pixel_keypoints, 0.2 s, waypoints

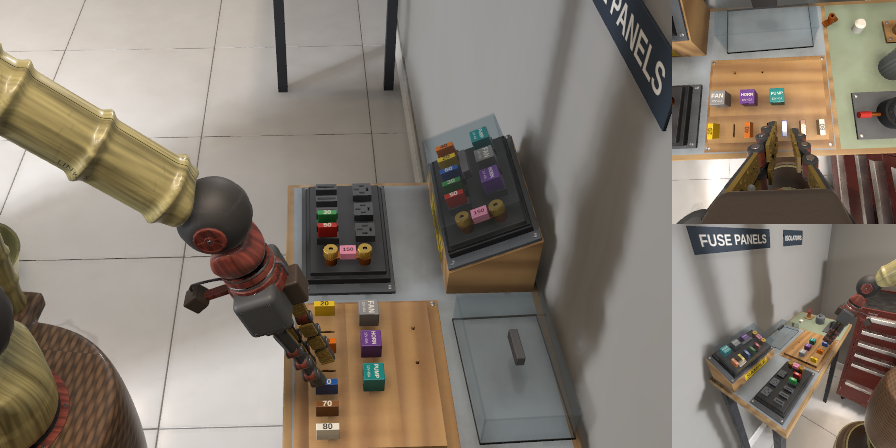R -28 178 1061, 36 68 64, 3 68 -73, 21. Camera 906, 0 -74 -68

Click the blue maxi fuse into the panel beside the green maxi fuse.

R439623502478690501478728501
